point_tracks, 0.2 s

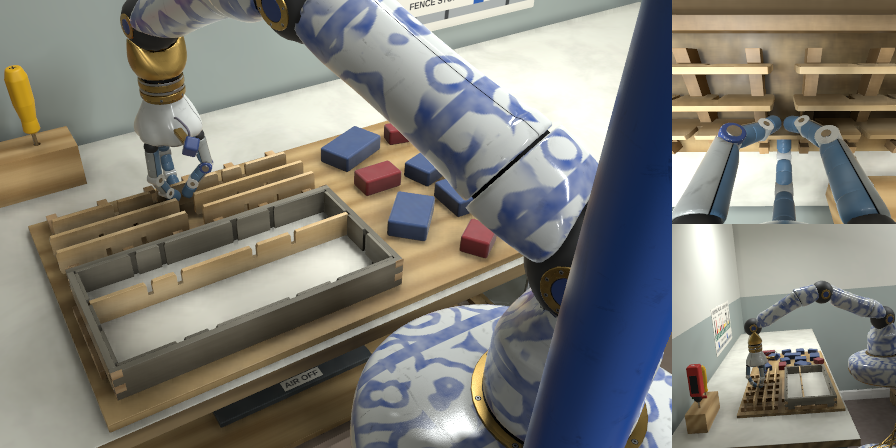R -229 -52 1029, 0 80 60, -100 0 -1, 8, tips 0 -12 147, 8 4 148, -13 7 147. Base. Camera 1427, 0 -80 -60
0: (165.6, 113.4, 0.957)
1: (186.7, 187.4, 1.029)
2: (167.4, 187.4, 1.029)
3: (0.000, -0.012, 0.147)
4: (0.008, 0.004, 0.148)
5: (-0.013, 0.007, 0.147)
base: (0.000, 0.000, 0.000)

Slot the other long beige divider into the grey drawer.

0: (165.7, 113.4, 0.957)
1: (184.0, 187.4, 1.029)
2: (170.2, 187.4, 1.029)
3: (0.000, 0.006, 0.137)
4: (-0.012, -0.007, 0.133)
5: (0.008, -0.005, 0.133)
